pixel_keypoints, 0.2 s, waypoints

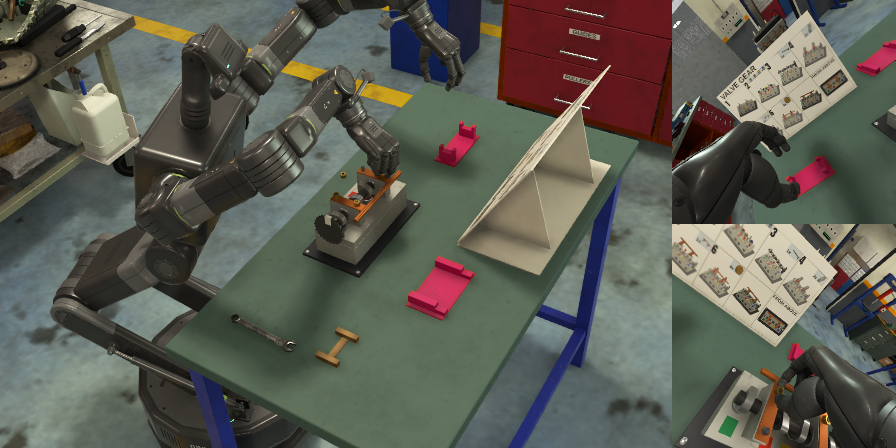R 103 -114 1812, 7 74 67, 82 34 -46, 0, tips 12 36 124, 17 57 125, 6 44 67, -10 40 59, -21 40 54. L 241 -335 1935, 7 74 67, -81 -34 47, 46, tips 14 -16 125, 24 -76 125, 6 -77 125, -10 -40 66, -21 -39 59. Camera 2119, -7 -74 -67

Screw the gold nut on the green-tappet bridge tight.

R544354500543418501547425499t506509498i500493497m500500497r500501498l500501498 L602217500588280501615292499t500500499i500500500m500500500r500500499l500500500
